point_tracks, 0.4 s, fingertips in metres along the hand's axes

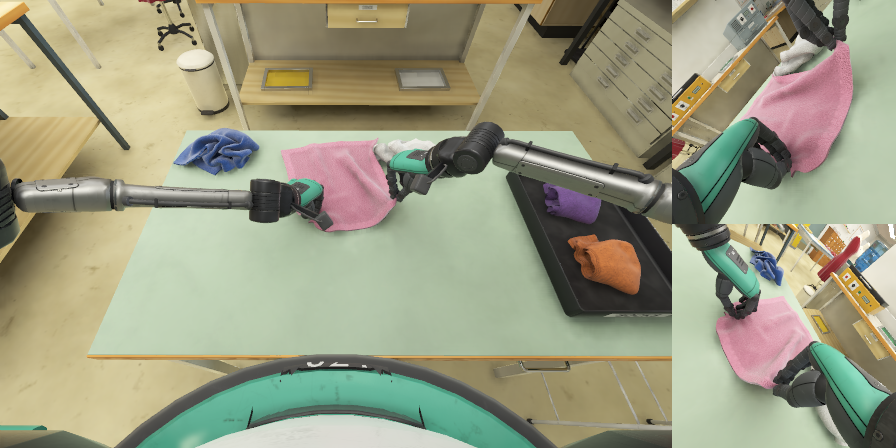R 138 -67 627, 0 55 84, -64 -64 42, 0, tips 16 39 126, 22 51 126, 8 52 126, -13 47 122, -28 49 109. L -54 -25 680, 3 48 88, -43 80 -42, 0, tips 15 -44 121, 18 -57 125, 4 -57 124, -13 -53 122, -28 -55 109. Base. Head 0 54. Camera 1372, 0 -54 -84
0: (408.3, 152.3, 0.527)
1: (400.0, 195.6, 0.623)
2: (393.5, 190.3, 0.632)
3 thumb: (0.016, 0.039, 0.126)
4 index: (0.022, 0.051, 0.126)
5 middle: (0.008, 0.052, 0.126)
6 ring: (-0.013, 0.047, 0.122)
7 little: (-0.028, 0.049, 0.109)
10: (306.6, 183.2, 0.574)
11: (310.8, 216.1, 0.676)
12: (314.6, 209.6, 0.684)
13 thumb: (0.015, -0.044, 0.121)
14 index: (0.018, -0.057, 0.125)
15 middle: (0.004, -0.057, 0.124)
16 ring: (-0.013, -0.053, 0.122)
17 little: (-0.028, -0.055, 0.109)
base: (0.000, 0.000, 0.000)
head: (0.000, 0.949)

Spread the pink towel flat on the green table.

0: (408.2, 152.3, 0.527)
1: (400.0, 195.6, 0.624)
2: (393.4, 190.3, 0.632)
3 thumb: (0.021, 0.082, 0.100)
4 index: (0.018, 0.027, 0.113)
5 middle: (0.005, 0.039, 0.119)
6 ring: (-0.013, 0.046, 0.122)
10: (307.4, 183.0, 0.579)
11: (311.4, 215.8, 0.680)
12: (315.1, 209.4, 0.689)
13 thumb: (0.020, -0.074, 0.104)
14 index: (0.019, -0.036, 0.116)
15 middle: (0.005, -0.047, 0.120)
